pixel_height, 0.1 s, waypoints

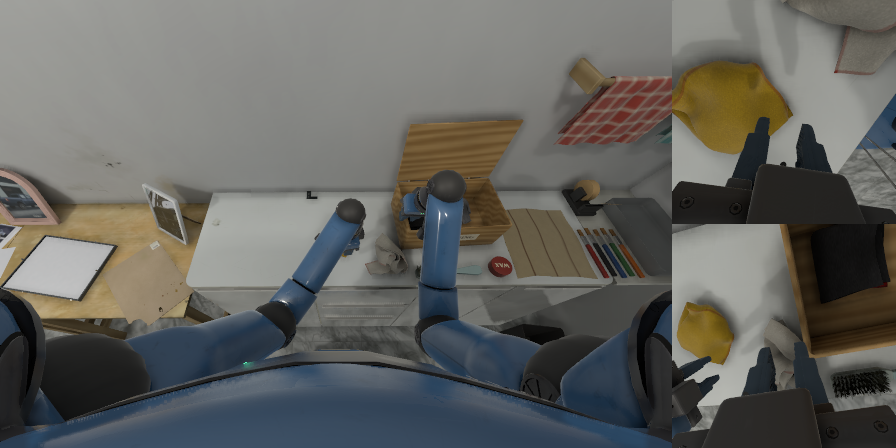R 214 638 429, -10 95 31, 99 10 3, 22. L 36 765 388, -1 100 7, 18 7 -98, 30. Base. Head 0 58. Camera 832, 0 85 53, 100 0 0

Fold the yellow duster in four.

R406215194 L346247063500500500494 B500501500 E502500
